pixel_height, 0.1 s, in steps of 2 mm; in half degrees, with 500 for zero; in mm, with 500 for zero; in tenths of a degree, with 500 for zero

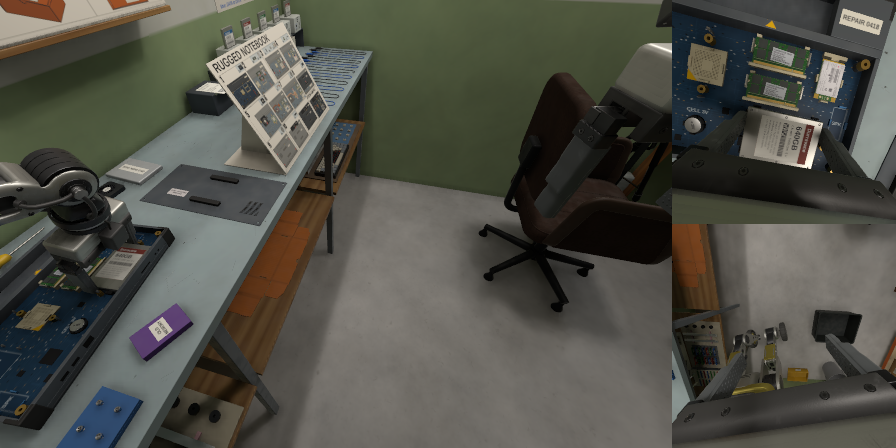R 257 171 193, 0 100 0, 100 0 2, 110. L -421 427 308, -26 96 4, 14 0 99, 99. Base. Camera 1312, 0 72 69, 100 0 0

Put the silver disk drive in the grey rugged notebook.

R614200570 L111261441500500500510 B500500500
